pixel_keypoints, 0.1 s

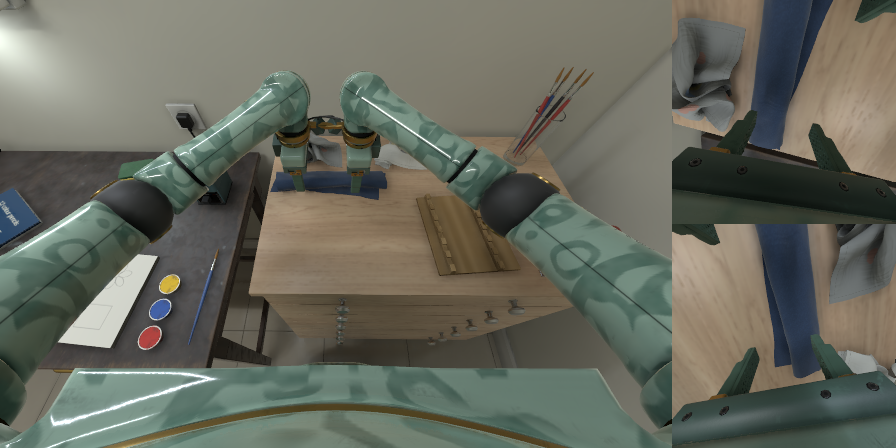R 46 -120 607, 0 44 90, 0 -90 44, 70. L -84 -123 608, 0 43 90, -1 90 -43, 70. Base. Head 0 58. Camera 1339, 0 -53 -85

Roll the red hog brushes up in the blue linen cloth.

R521356547517437524516398534 L460355546464435523467396534 B500500500
